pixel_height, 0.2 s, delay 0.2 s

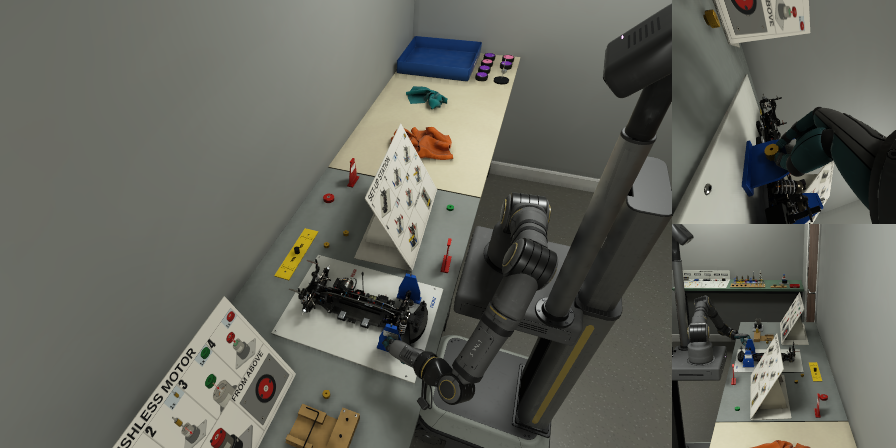R 82 1012 619, -19 69 70, -77 -55 33, 0, tips 7 33 102, 14 50 104, 6 38 54. Base. Camera 1066, -4 68 73, 100 6 0

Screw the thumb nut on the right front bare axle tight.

R390344046504500509500t506498501i500497499m500499502 B500500500
